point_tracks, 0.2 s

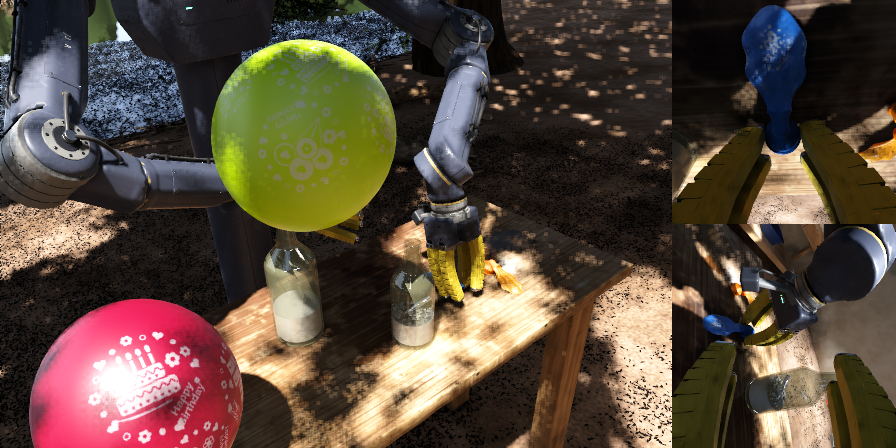R 43 -6 923, 96 27 -8, 4 -41 -91, 82. L 232 124 947, 20 94 27, 80 -31 51, 28. Camera 616, -8 -87 -49
0: (295.7, 202.1, 0.933)
1: (356.8, 230.9, 0.970)
2: (361.3, 207.2, 0.877)
10: (451.6, 228.8, 0.915)
11: (468.9, 284.8, 0.959)
12: (451.5, 294.5, 0.935)

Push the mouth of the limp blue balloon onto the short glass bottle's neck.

0: (295.6, 202.1, 0.933)
1: (356.8, 230.8, 0.970)
2: (361.3, 207.2, 0.877)
10: (453.3, 214.8, 0.898)
11: (463.9, 274.6, 0.939)
12: (456.7, 278.7, 0.928)
